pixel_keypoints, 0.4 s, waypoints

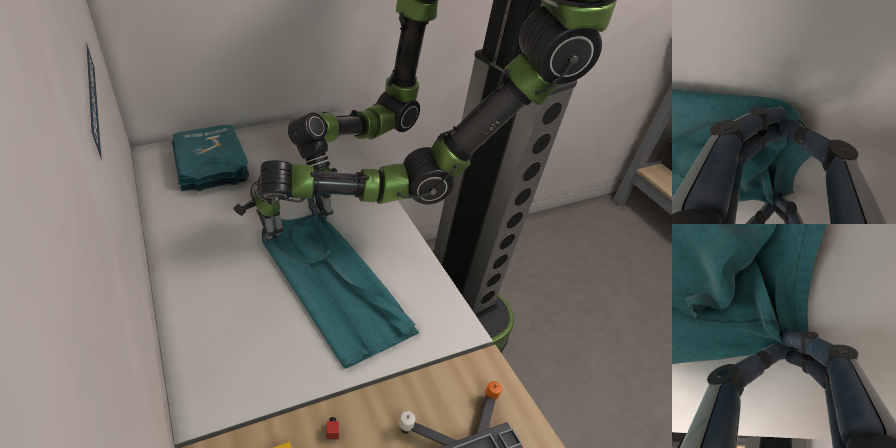R -42 -30 1427, -2 73 69, -50 -60 62, 0, tips 0 -6 141, 12 7 144, -12 8 145. L -175 20 1370, -3 72 69, -50 -61 61, 0, tips 0 4 141, 12 -7 144, -12 -7 144. Base. Camera 1791, 2 -72 -69

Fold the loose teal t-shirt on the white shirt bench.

R486415475487472476484466476t500510496i500491497m500489495 L432449467432493474435501475t500491495i500509496m500509496 B500500500
